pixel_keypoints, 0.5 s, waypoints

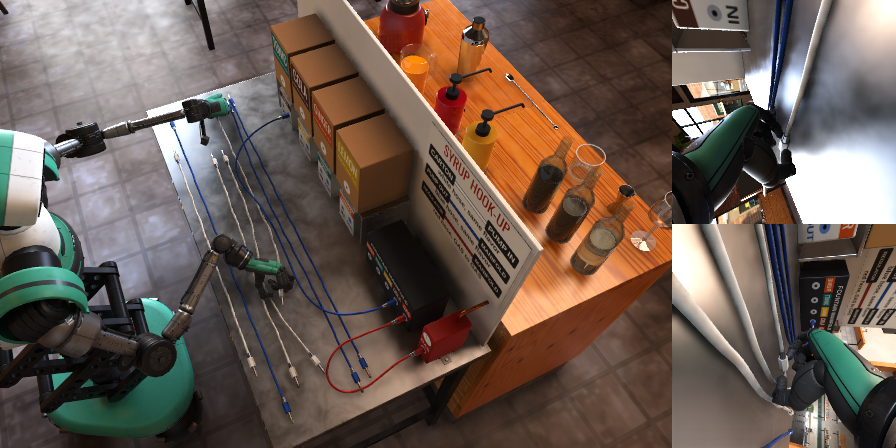R -160 204 1533, 29 94 18, 95 -30 9, 15, tips 16 26 106, 17 69 108, 6 43 74, -10 40 66, -21 39 60. L -436 -402 1944, -39 -14 91, -90 28 -34, 9, tips 17 -29 107, 18 -63 107, 6 -43 74, -10 -40 66, -21 -39 60. Base. Camera 2192, 0 -56 -83

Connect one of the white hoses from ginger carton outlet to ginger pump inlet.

R432540491438603490447599491t502506499i501494497m500500499r500500499l500500499 L386332504373336503384332505t500500500i498491505m499500500r500500499l500500500 B500500500
